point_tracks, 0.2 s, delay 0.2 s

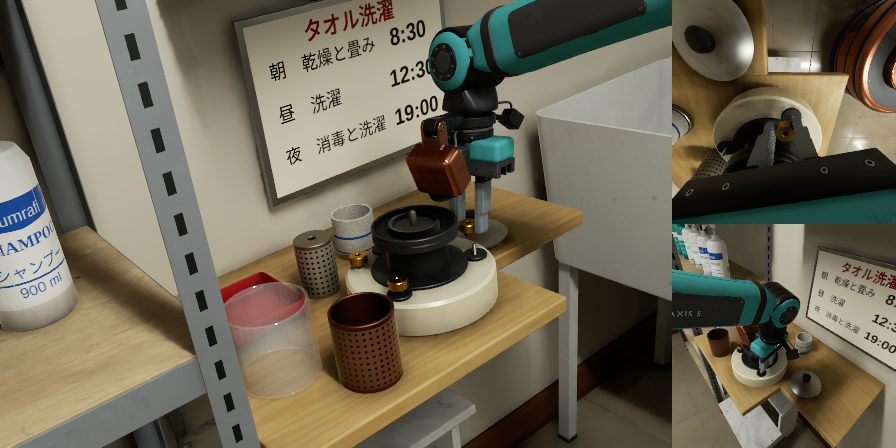R 187 -3 989, 7 95 30, 75 15 -64, 25. Camera 518, -16 -90 -40
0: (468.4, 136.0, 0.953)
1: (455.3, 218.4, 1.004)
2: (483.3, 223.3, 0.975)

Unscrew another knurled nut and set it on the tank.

0: (457.2, 141.8, 0.995)
1: (447.3, 220.4, 1.046)
2: (467.0, 225.2, 1.020)
